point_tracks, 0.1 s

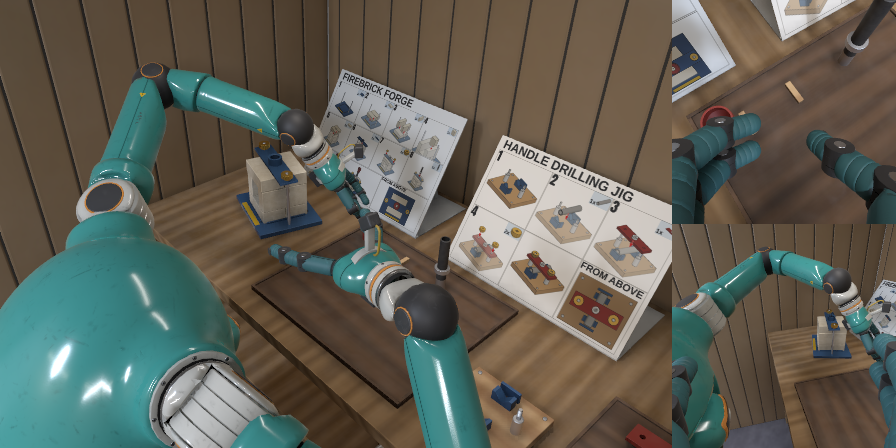R -16 18 910, -51 -37 78, 86 -28 43, 126, tips 0 -75 146, 12 74 147, -12 74 147. L 53 -33 1352, 56 65 51, 8 57 -82, 34, tips 0 26 145, 12 -25 147, -12 -25 147. Base. Camera 895, 0 -82 -57
0: (370.3, 271.3, 0.817)
1: (278.0, 250.9, 0.879)
2: (366.7, 221.3, 0.942)
3: (0.000, -0.075, 0.146)
4: (0.012, 0.074, 0.147)
5: (-0.012, 0.074, 0.147)
10: (327.9, 167.9, 1.291)
11: (361.4, 214.4, 1.330)
12: (358.5, 200.5, 1.374)
13: (0.000, 0.026, 0.145)
14: (0.012, -0.025, 0.147)
15: (-0.012, -0.025, 0.147)
base: (0.000, 0.000, 0.000)

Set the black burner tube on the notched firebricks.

0: (370.1, 271.2, 0.817)
1: (277.9, 250.7, 0.879)
2: (366.6, 221.2, 0.942)
10: (340.2, 183.3, 1.277)
11: (379.7, 226.5, 1.308)
12: (377.5, 211.9, 1.352)
14: (0.012, -0.025, 0.146)
